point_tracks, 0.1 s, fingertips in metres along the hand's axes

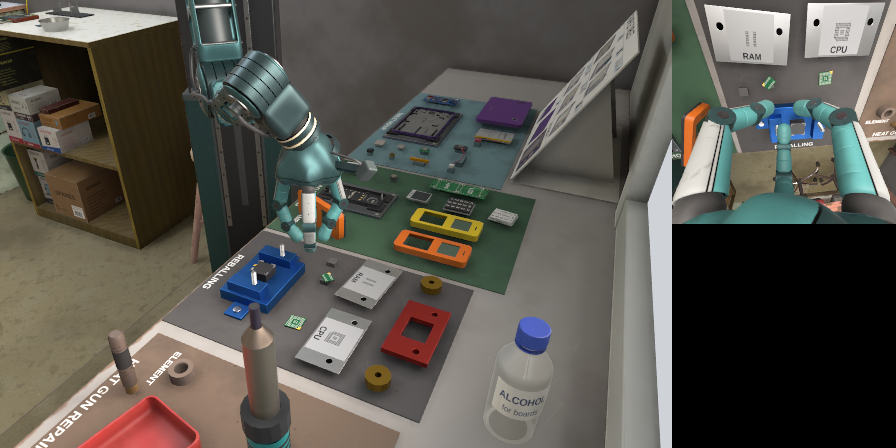R -39 18 768, 0 90 44, -85 24 -48, 27, tips 0 -22 152, 19 11 152, -19 11 152. Base. Camera 518, 0 -85 -53
0: (307.1, 159.1, 0.715)
1: (322.4, 230.9, 0.779)
2: (295.3, 238.6, 0.756)
3 thumb: (0.000, -0.022, 0.152)
4 index: (0.019, 0.011, 0.152)
5 middle: (-0.019, 0.011, 0.152)
base: (0.000, 0.000, 0.000)

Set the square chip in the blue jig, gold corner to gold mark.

0: (307.3, 157.4, 0.717)
1: (322.7, 229.2, 0.781)
2: (295.3, 236.9, 0.758)
3 thumb: (0.000, -0.023, 0.152)
base: (0.043, 0.000, 0.000)
